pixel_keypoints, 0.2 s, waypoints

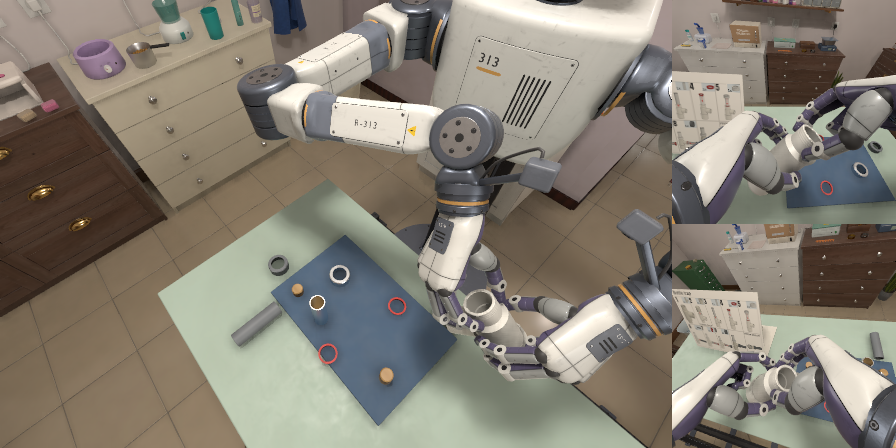R 193 111 424, 60 71 38, -75 66 -6, 32, tips 15 22 124, 24 68 126, 6 71 125, -10 43 55, -22 42 51. L 220 142 442, -45 12 89, 57 -72 39, 48, tips 16 -12 124, 24 -75 126, 6 -75 126, -10 -40 66, -21 -39 60. Base. Camera 1529, -4 -56 -83

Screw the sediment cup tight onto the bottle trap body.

R602531499655610498635638500t502532489i498485495m500484494r500500500l500500500 L760680501665630493651676509t502460489i498513496m500513494r500500497l500500498 B500500500
